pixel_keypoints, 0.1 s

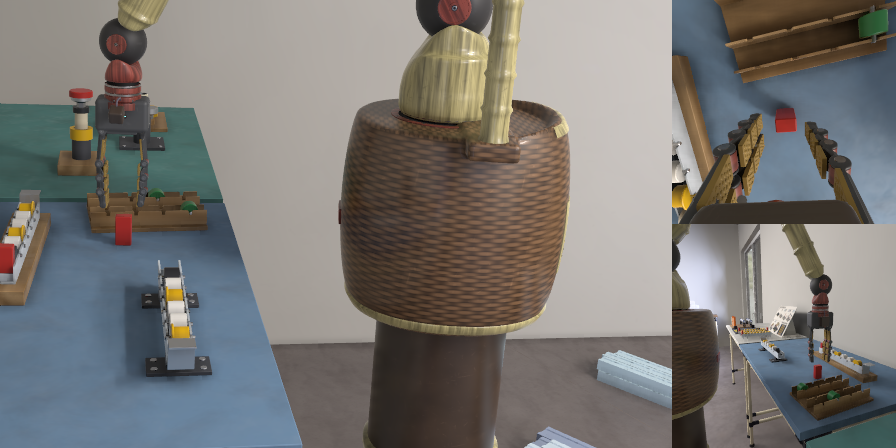R -387 -54 1936, -7 95 30, 99 3 11, 50. Camera 668, 7 -95 -31

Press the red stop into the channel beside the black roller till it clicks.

R287358499268454500307456500
